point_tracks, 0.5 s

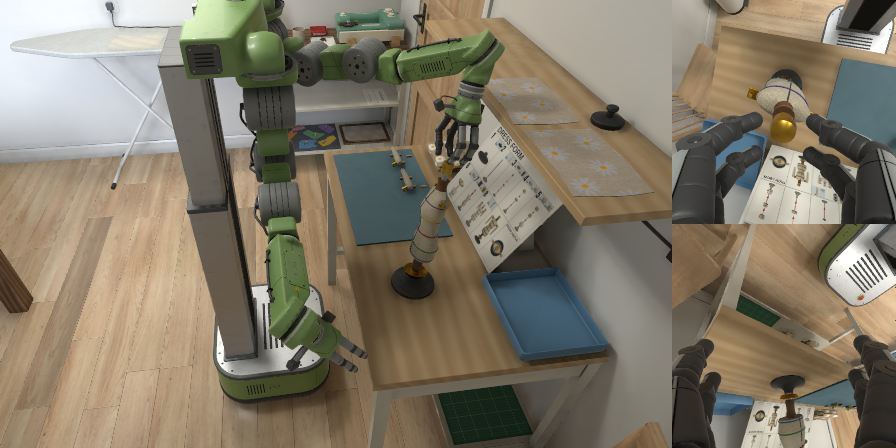R -5 273 1087, 29 36 88, -75 -49 45, 126, tips 18 -74 147, 18 74 147, -18 74 147, -18 -74 147. L 291 -174 1186, -18 87 46, -33 -49 80, 40, tips 18 28 147, 18 -28 147, -18 -29 147, -18 28 147. Base. Camera 1049, 1 -75 -67
0: (315.7, 332.9, 0.981)
1: (357.1, 360.4, 1.054)
2: (310.0, 322.5, 1.120)
3: (0.018, -0.074, 0.147)
4: (0.018, 0.074, 0.147)
5: (-0.018, 0.074, 0.147)
6: (-0.018, -0.074, 0.147)
10: (464.4, 107.5, 1.131)
11: (443.7, 149.7, 1.210)
12: (456.3, 158.6, 1.162)
13: (0.018, 0.028, 0.147)
14: (0.018, -0.028, 0.147)
15: (-0.018, -0.029, 0.147)
16: (-0.018, 0.028, 0.147)
base: (0.000, 0.000, 0.000)

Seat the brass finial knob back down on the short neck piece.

0: (315.6, 332.9, 0.981)
1: (357.0, 360.4, 1.054)
2: (309.9, 322.5, 1.119)
10: (461.3, 116.7, 1.142)
11: (441.2, 158.1, 1.221)
12: (453.5, 167.1, 1.173)
